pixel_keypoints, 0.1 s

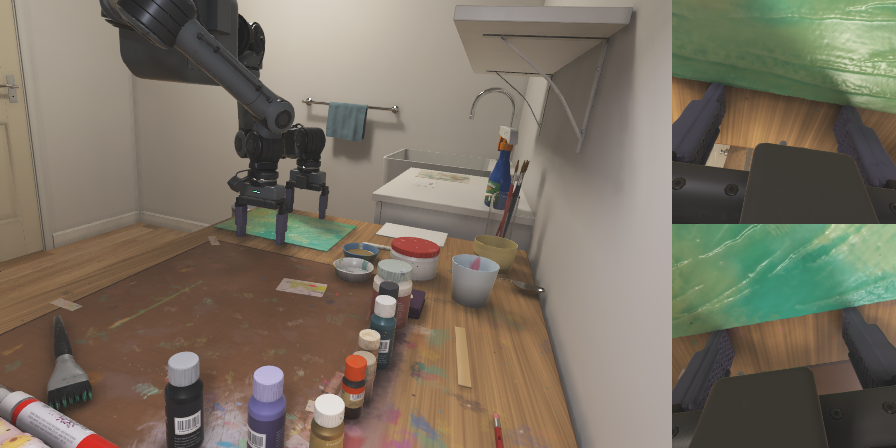R -178 26 970, -9 96 26, 94 17 -31, 94. L -89 -36 1204, -9 95 31, -93 -18 31, 94. Base. Camera 332, 8 -95 -29

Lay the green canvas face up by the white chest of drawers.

R427442504406509507448522507 L470422498450478497486488496
